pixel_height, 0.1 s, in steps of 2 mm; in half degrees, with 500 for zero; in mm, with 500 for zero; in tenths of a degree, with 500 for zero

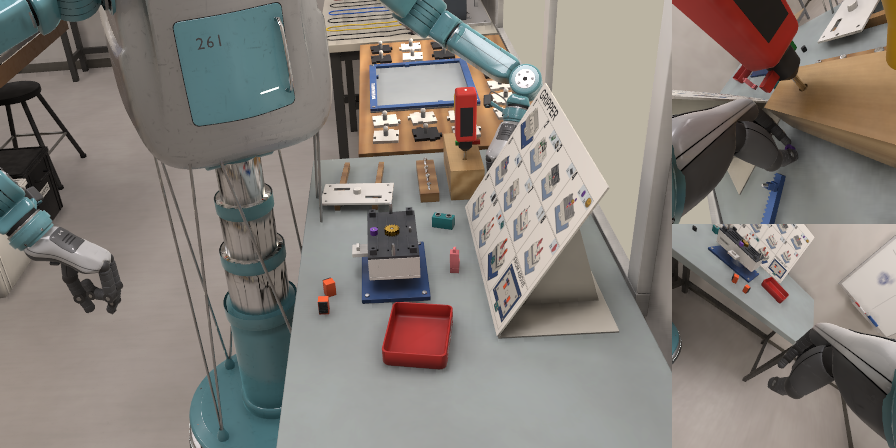R -409 647 909, 0 100 0, 98 0 -20, 10, tips 15 29 125, 15 64 125, 7 44 74. L 281 783 1432, 0 100 0, 52 0 85, 1, tips 16 -36 124, 15 -61 126, 6 -44 70. Base. Camera 1599, -4 51 86, 100 9 0

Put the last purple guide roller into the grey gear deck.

R099304476500500500501t500500500i500499500m500500500 L498185408500500500499t501497499i500503499m500500500
